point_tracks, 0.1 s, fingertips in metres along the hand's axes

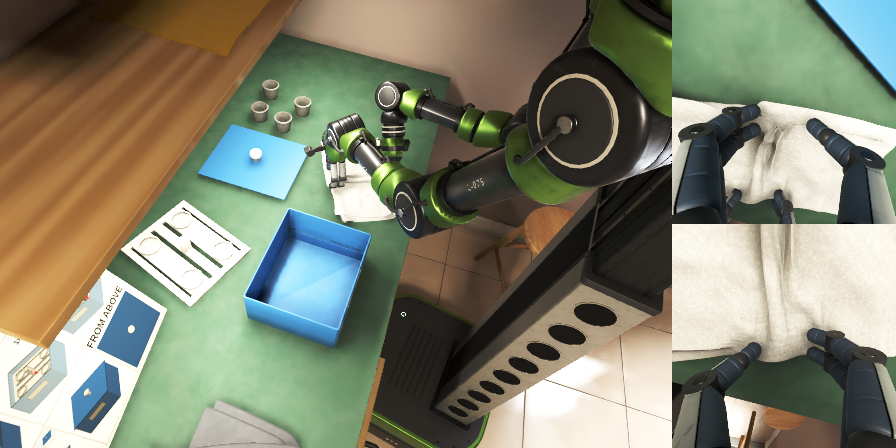R 137 -139 1238, -9 57 82, -18 -82 55, 50, tips 0 -34 145, 12 33 147, -12 33 147. L -10 -140 1224, -8 57 82, -26 -80 54, 50, tips 0 34 146, 12 -34 146, -12 -33 146. Base. Camera 934, 9 -57 -81
0: (391.2, 144.5, 1.140)
1: (385.8, 183.8, 1.219)
2: (379.9, 165.4, 1.258)
3 thumb: (0.000, -0.034, 0.145)
4 index: (0.012, 0.033, 0.147)
5 middle: (-0.012, 0.033, 0.147)
10: (334.8, 142.9, 1.126)
11: (328.4, 164.5, 1.243)
12: (334.7, 182.9, 1.205)
13 thumb: (0.000, 0.034, 0.146)
14 index: (0.012, -0.034, 0.146)
15 middle: (-0.012, -0.033, 0.146)
base: (0.000, 0.000, 0.000)

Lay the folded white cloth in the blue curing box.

0: (390.7, 145.2, 1.145)
1: (385.4, 184.5, 1.223)
2: (379.5, 166.3, 1.262)
10: (334.7, 144.6, 1.129)
11: (328.5, 165.9, 1.246)
12: (334.7, 184.3, 1.208)
14 index: (0.012, -0.033, 0.146)
15 middle: (-0.012, -0.033, 0.147)
